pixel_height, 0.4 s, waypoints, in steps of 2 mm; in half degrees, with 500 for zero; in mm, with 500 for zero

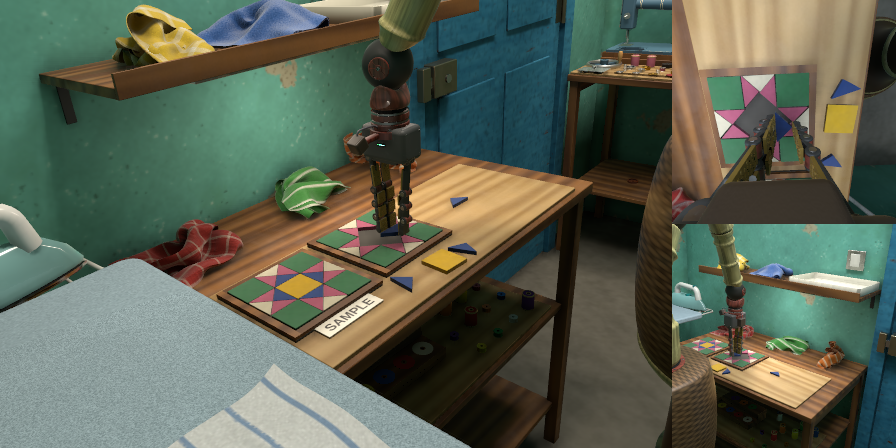R 66 452 944, 0 100 0, 72 0 -69, 26. Camera 1273, -4 43 90, 100 9 0

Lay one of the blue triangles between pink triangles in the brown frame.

R394221410500500500494
